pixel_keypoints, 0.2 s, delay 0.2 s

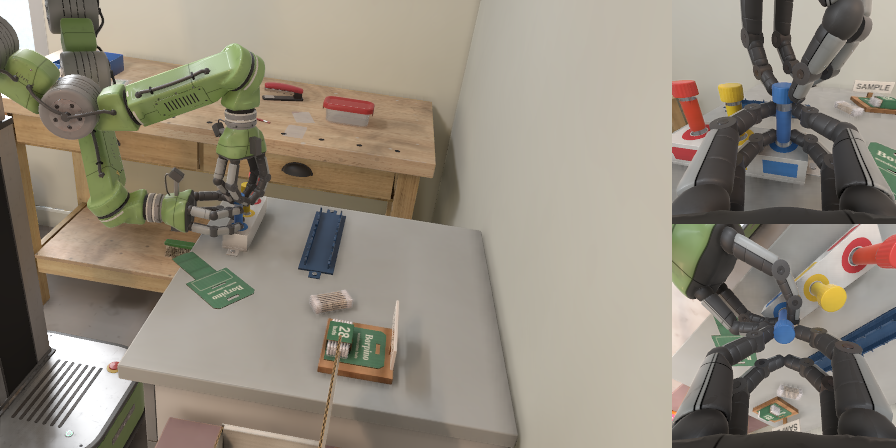R -185 -53 1183, -3 90 43, 71 -28 65, 18, tips 18 -16 146, 18 18 146, -18 6 143, -18 -6 143. L -203 -19 1216, 99 8 8, 2 50 -87, 11, tips 19 13 146, 18 -14 146, -18 -14 146, -18 13 146. Base. Camera 679, 11 -86 -50

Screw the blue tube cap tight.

R404374499395459507406462486t500511496i500484494m500495498r500505498 L341477500399488504401482496t499489496i501516494m501516494r501484494 B500500500
